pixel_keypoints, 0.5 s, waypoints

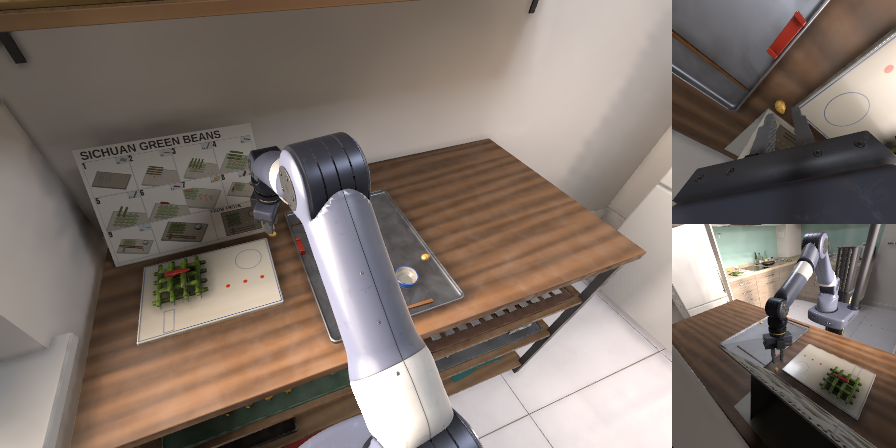R -176 2 880, -12 59 80, -18 78 -60, 25. Base. Camera 674, 0 -72 -70

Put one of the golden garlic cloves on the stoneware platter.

R447454522441489513438507511 B500500500
